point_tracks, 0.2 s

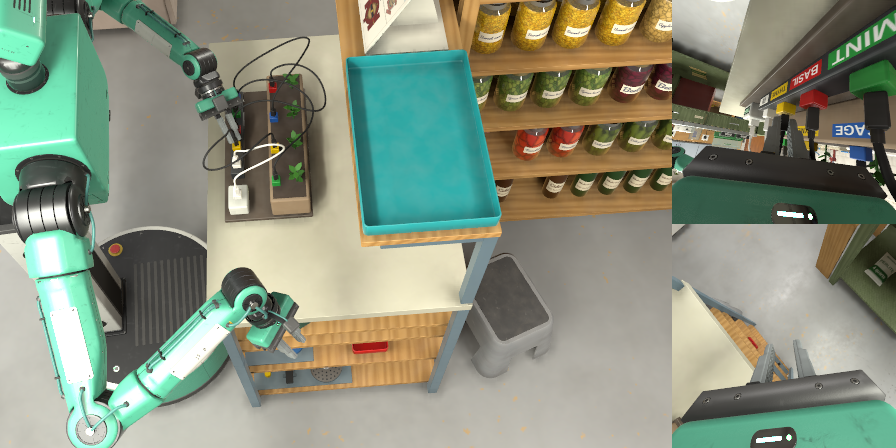R -86 253 1510, 42 61 67, -45 79 -43, 28. L -271 -229 1918, 40 89 21, 86 -44 24, 13. Base. Camera 1649, -1 -48 -88
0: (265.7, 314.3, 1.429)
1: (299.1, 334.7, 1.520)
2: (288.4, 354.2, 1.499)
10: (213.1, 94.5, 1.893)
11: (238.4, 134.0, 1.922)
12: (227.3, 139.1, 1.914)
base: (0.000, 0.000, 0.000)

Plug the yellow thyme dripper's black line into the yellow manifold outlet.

0: (265.5, 314.3, 1.429)
1: (298.9, 334.6, 1.520)
2: (288.2, 354.2, 1.500)
10: (213.0, 94.0, 1.891)
11: (240.0, 132.7, 1.923)
12: (225.3, 139.5, 1.912)
